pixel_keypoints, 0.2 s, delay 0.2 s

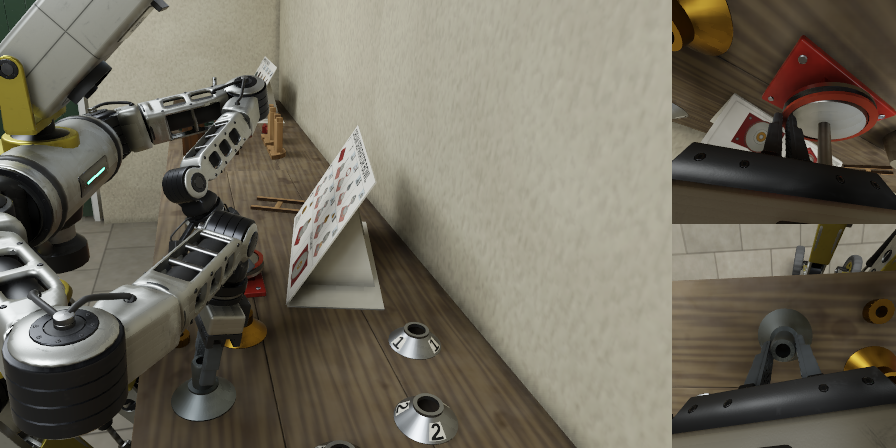R -190 208 745, -24 92 32, -43 -40 81, 30. L -179 78 1023, 41 71 58, -56 -30 77, 6. Base. Camera 561, 6 -91 -41

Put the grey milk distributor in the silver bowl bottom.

R382605500372726506366700495 L377493500405552506414563494 B500500500
